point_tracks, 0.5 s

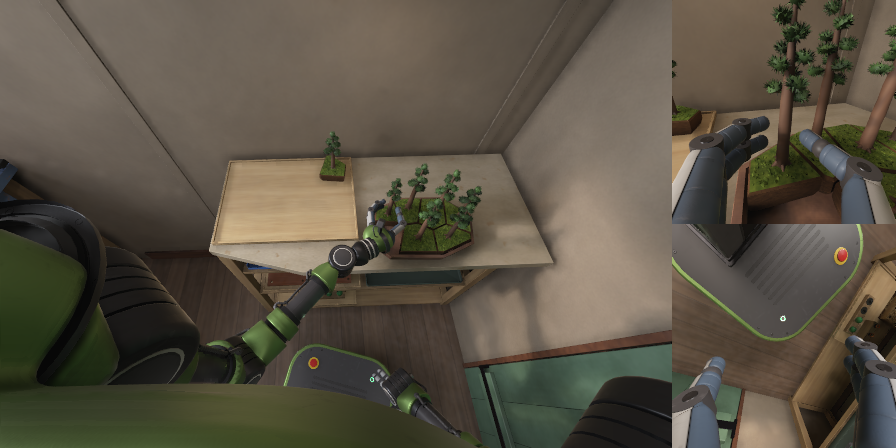R 188 585 931, -12 36 93, -57 -79 23, 126, tips 0 -75 146, 12 74 147, -12 74 147. L 163 -48 821, 37 -77 52, 93 33 -18, 33, tips 0 26 145, 12 -24 147, -12 -24 147. Camera 1626, 0 -51 -86
0: (401.6, 400.8, 0.820)
1: (402.8, 412.1, 0.915)
2: (376.6, 372.7, 0.948)
3: (0.000, -0.075, 0.146)
4: (0.012, 0.074, 0.147)
5: (-0.012, 0.074, 0.147)
10: (377.0, 238.8, 0.758)
11: (396.9, 210.2, 0.816)
12: (380.3, 204.6, 0.825)
13: (0.000, 0.026, 0.145)
14: (0.012, -0.024, 0.147)
15: (-0.012, -0.024, 0.147)

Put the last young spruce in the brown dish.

10: (370.4, 248.3, 0.744)
11: (389.6, 217.6, 0.803)
12: (372.4, 212.4, 0.811)
15: (-0.012, -0.025, 0.147)
